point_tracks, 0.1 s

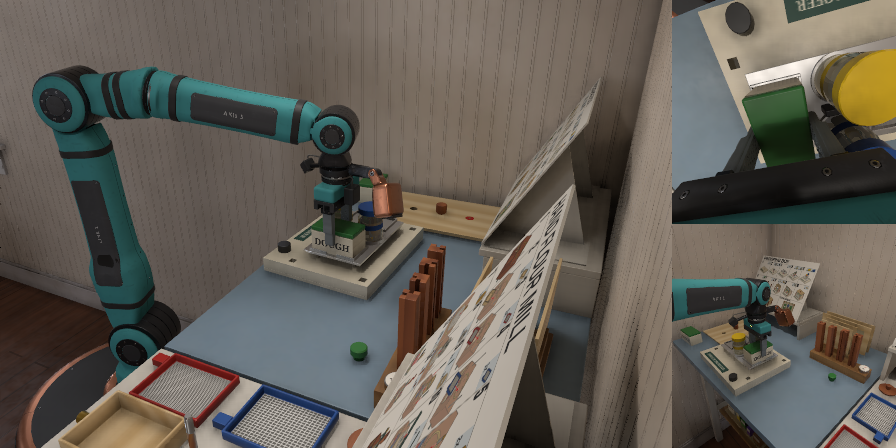R 5 19 1152, 2 90 44, 50 -39 77, 58. Base. Camera 616, -2 -90 -44
0: (336.1, 179.0, 1.100)
1: (327.9, 239.6, 1.122)
2: (346.1, 224.8, 1.182)
base: (0.000, 0.000, 0.000)

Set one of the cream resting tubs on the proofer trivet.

0: (335.8, 179.2, 1.100)
1: (326.2, 240.9, 1.117)
2: (347.2, 223.9, 1.187)
